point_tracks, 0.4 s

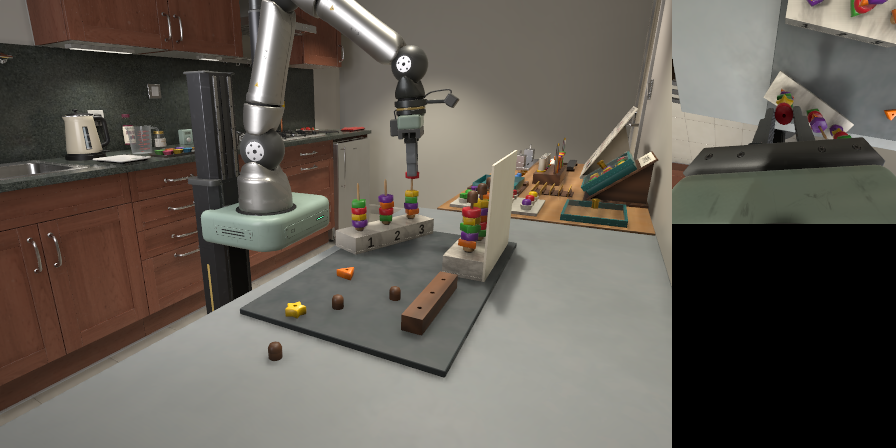R 173 -123 956, 8 96 26, -26 27 -93, 26. Base. Camera 314, -2 -96 -28
0: (410.1, 114.0, 0.925)
1: (412.5, 167.1, 0.978)
2: (410.7, 170.3, 0.935)
base: (0.000, 0.000, 0.000)

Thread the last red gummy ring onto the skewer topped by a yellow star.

0: (409.7, 124.0, 0.928)
1: (412.2, 176.5, 0.980)
2: (410.4, 180.0, 0.939)
